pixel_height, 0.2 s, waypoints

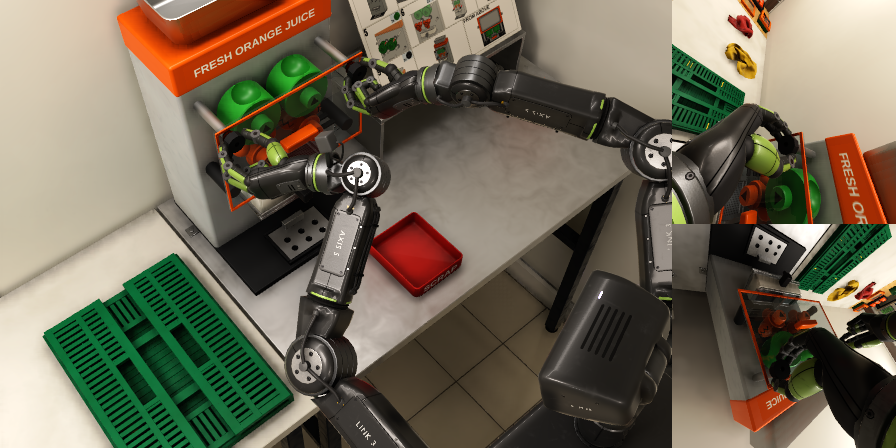R 20 899 996, -63 -1 78, -57 69 -44, 26, tips 15 27 124, 24 67 125, 6 68 125, -10 43 56, -22 42 51. L -179 901 837, -63 0 78, 74 -33 59, 26, tips 15 -26 124, 24 -68 125, 5 -67 125, -10 -43 56, -22 -42 51. Base. Camera 1305, -2 80 60, 100 2 0

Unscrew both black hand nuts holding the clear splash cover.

R358073406513500484485t500517495i498492498m500491497r500500500l500500500 L237143405513500484485t503482495i499509498m501507497r500500500l500500500 B500500500
